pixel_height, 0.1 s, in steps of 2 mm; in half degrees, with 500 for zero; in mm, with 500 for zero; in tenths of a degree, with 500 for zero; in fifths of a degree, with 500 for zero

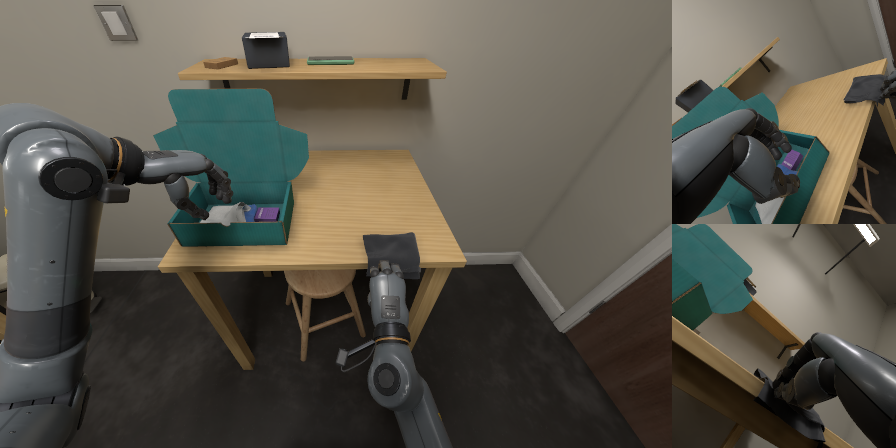R 93 464 351, 6 48 87, 2 -88 48, 0, tips 15 42 124, 24 49 125, 6 49 125, -13 48 121. L -230 287 375, 12 98 18, -55 21 -81, 31, tips 17 -23 123, 26 -71 125, 6 -71 125, -15 -71 121. Base. Head 0 42. Camera 1254, 0 67 74, 100 0 0

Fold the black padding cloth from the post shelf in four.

R374271395502506500500t506529485i499481491m500490494r499500500 L212203483500500500499t500500500i500500500r500500500 B500500500 E499500
